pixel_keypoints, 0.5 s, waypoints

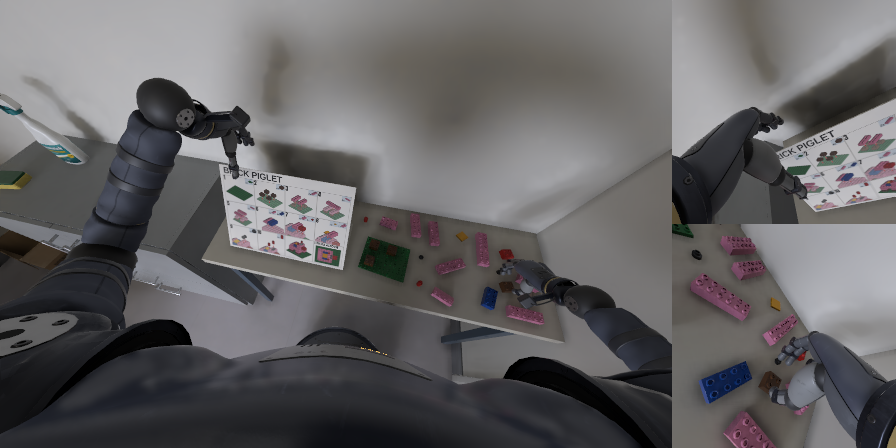R 546 179 698, 16 50 85, -6 -85 52, 44, tips 15 18 124, 24 77 125, 6 76 125, -10 40 66, -21 39 60. L -237 -170 568, 0 52 85, -9 85 -52, 96, tips 15 12 123, 21 -106 124, 4 -106 125, -13 -107 122, -28 -104 102. Base. Camera 1507, 0 -52 -85

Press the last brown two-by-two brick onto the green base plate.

R701567501683604496672569504t499500500i500500500m500500500r500500500l500500500 L386332500 B500500499
